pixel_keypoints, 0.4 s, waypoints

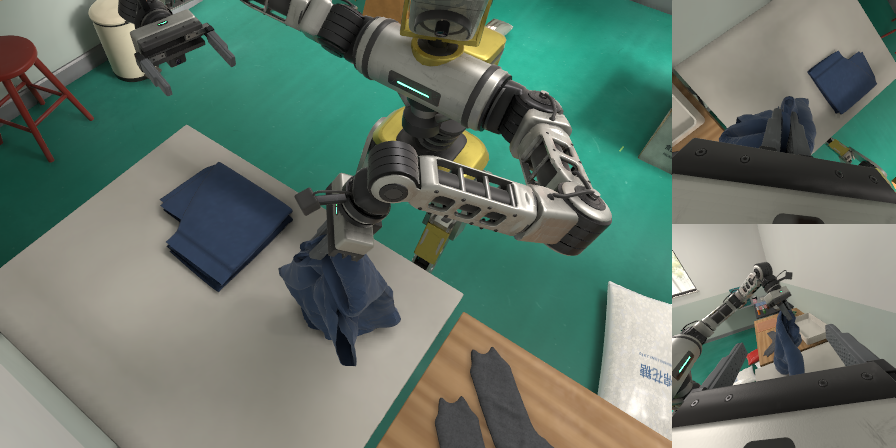R -229 -252 829, 62 70 -34, -78 51 -37, 110. L -28 36 770, -47 48 74, -5 -85 52, 9. Base. Camera 1052, 2 -57 -82

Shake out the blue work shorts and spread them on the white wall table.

R326211500396250500327296500 L535430435485476440483496442 B500500500
